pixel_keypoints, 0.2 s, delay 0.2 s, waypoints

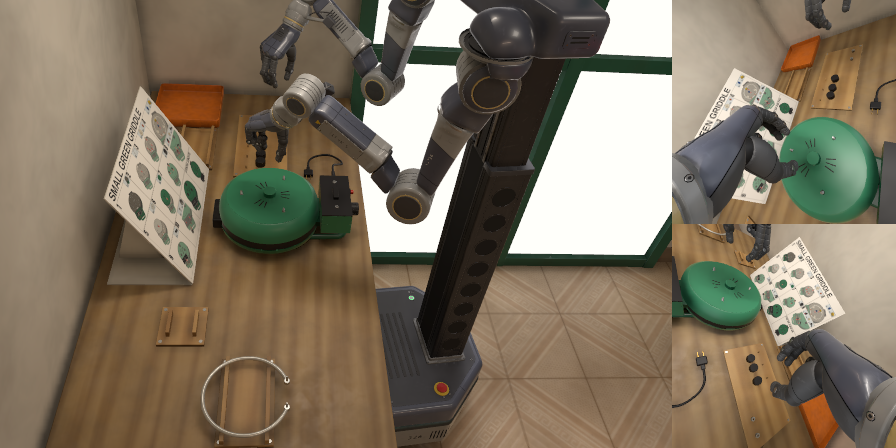R -150 -389 1617, -8 72 69, -69 46 -56, 34, tips 15 22 124, 24 71 126, 6 71 125, -10 40 66, -22 39 59. L -152 -170 1395, -8 72 69, 73 51 -45, 42, tips 15 -18 124, 23 -75 126, 6 -75 125, -10 -40 66, -21 -39 60. Base. Camera 1092, 8 -72 -69

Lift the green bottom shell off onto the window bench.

R444241517450297515437305518t499501500m500500500r500500500l500500500 L434346520444419517424398519t500500500i500500500m500500500r500500500l500500499 B500500500
